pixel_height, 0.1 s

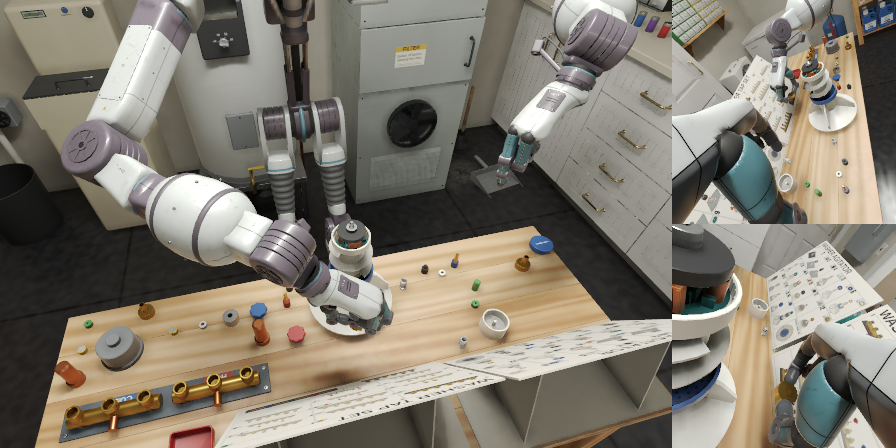R 30 702 402, 2 100 -1, 98 -2 -20, 12, tips 24 35 133, 26 79 135, 9 56 79. L 360 504 651, 0 100 0, 71 0 71, 56, tips 21 -6 153, 21 -110 155, 9 -54 92. Camera 835, -1 72 70, 100 2 0

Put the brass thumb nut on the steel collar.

R356305183501493500488t500505498i501493497m500500500 L515165331500500500499t500500500i500500500m500500500
